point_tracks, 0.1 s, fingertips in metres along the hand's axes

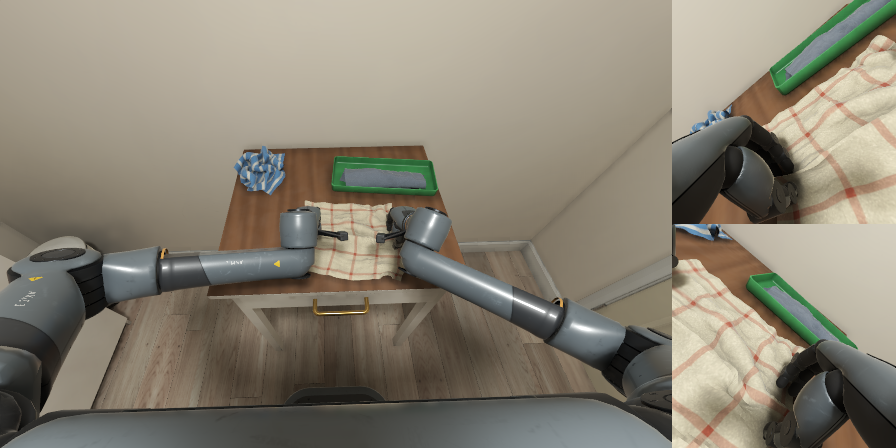R 161 32 748, 0 57 82, -2 -82 57, 41, tips 17 18 123, 26 75 125, 6 76 124, -15 75 121. L -61 31 751, 0 57 82, 4 82 -57, 13, tips 18 -35 121, 25 -63 123, 6 -67 123, -14 -64 121. Base. Head -2 54. Camera 1440, 0 -59 -81
0: (402.3, 207.9, 0.650)
1: (395.1, 244.4, 0.731)
2: (391.8, 225.5, 0.766)
3 thumb: (0.017, 0.018, 0.123)
4 index: (0.026, 0.075, 0.125)
5 middle: (0.006, 0.076, 0.124)
6 ring: (-0.015, 0.075, 0.121)
10: (310.0, 207.5, 0.653)
11: (313.0, 239.4, 0.742)
12: (313.1, 229.2, 0.761)
13 thumb: (0.018, -0.035, 0.121)
14 index: (0.025, -0.063, 0.123)
15 middle: (0.006, -0.067, 0.123)
16 ring: (-0.014, -0.064, 0.121)
base: (0.000, 0.000, 0.000)
head: (-0.029, 0.942)

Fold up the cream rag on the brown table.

0: (402.2, 209.1, 0.653)
1: (395.1, 245.5, 0.734)
2: (391.8, 226.3, 0.770)
3 thumb: (0.017, 0.016, 0.124)
4 index: (0.026, 0.073, 0.125)
5 middle: (0.006, 0.075, 0.124)
6 ring: (-0.015, 0.073, 0.121)
10: (310.1, 208.4, 0.657)
11: (313.1, 241.0, 0.744)
12: (313.2, 229.3, 0.766)
13 thumb: (0.018, -0.030, 0.123)
14 index: (0.025, -0.064, 0.123)
15 middle: (0.006, -0.066, 0.124)
16 ring: (-0.014, -0.062, 0.121)
head: (-0.031, 0.943)
